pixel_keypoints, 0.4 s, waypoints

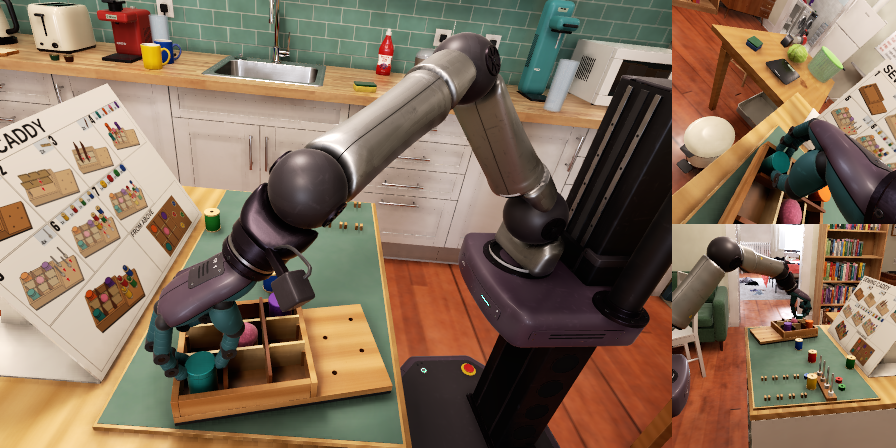R -152 155 448, -9 85 52, -97 5 -25, 26, tips 15 27 124, 24 68 125, 6 68 125, -10 42 56, -22 42 51. Base. Camera 1310, 10 -85 -52

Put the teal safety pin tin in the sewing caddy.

R355580502390698504339707499t500493500i500506500m500507501r499500500l500499501 B500500500
